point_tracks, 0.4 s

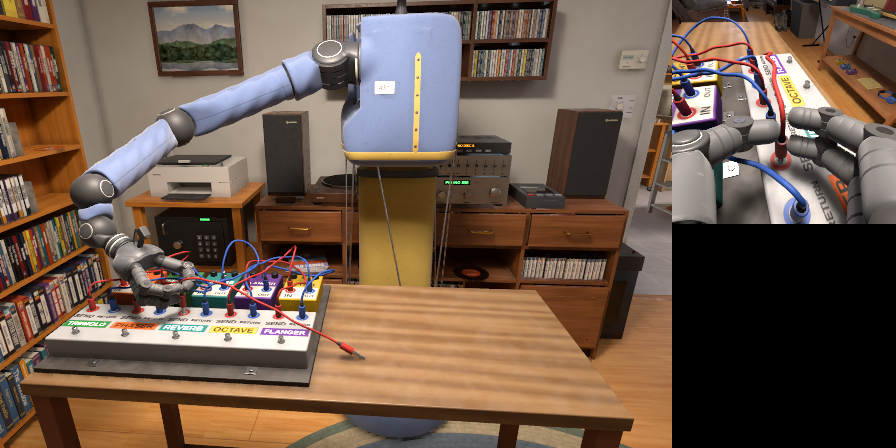R -333 150 887, 84 50 -22, -40 30 -86, 6, tips 0 -15 159, 15 13 160, -15 14 160. Base. Camera 537, -1 -95 -33
0: (142.4, 263.0, 0.913)
1: (187.1, 289.1, 0.898)
2: (178.4, 294.4, 0.876)
3: (0.000, -0.015, 0.159)
4: (0.015, 0.013, 0.160)
5: (-0.015, 0.014, 0.160)
base: (0.000, 0.000, 0.000)

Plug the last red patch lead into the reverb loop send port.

0: (142.5, 263.2, 0.914)
1: (187.0, 289.3, 0.898)
2: (178.7, 294.4, 0.877)
3: (0.000, -0.017, 0.159)
4: (0.015, 0.005, 0.160)
5: (-0.015, 0.015, 0.160)
